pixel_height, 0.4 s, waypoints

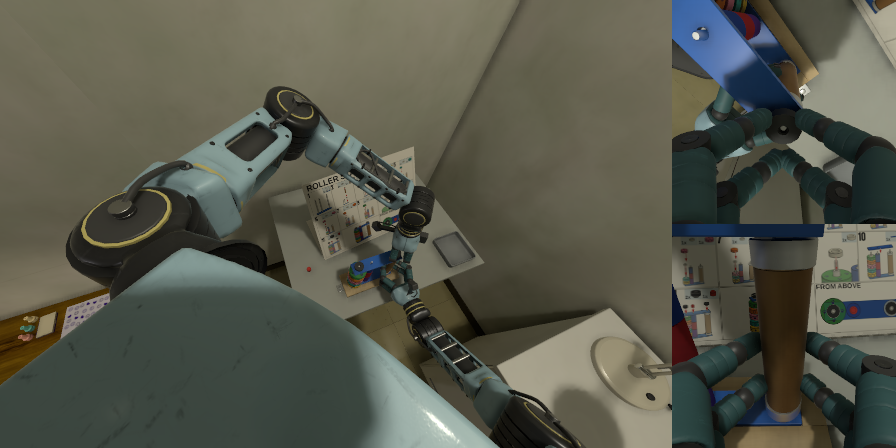R 180 716 279, -34 14 93, 94 0 35, 25, tips 19 -21 130, 19 20 130, -19 19 130, -19 -19 130. L 190 608 279, 8 100 -3, 32 0 95, 14, tips 19 15 129, 19 -16 129, -19 -6 131, -19 3 131. Base. Head 39 58. Camera 787, 0 85 53, 100 0 0

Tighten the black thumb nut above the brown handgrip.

R388265071500500500484t500516494i499472486m499475489r499528486 L398254180500578500486t499475487i502540470m500541463r500458461 B500500500 E499500
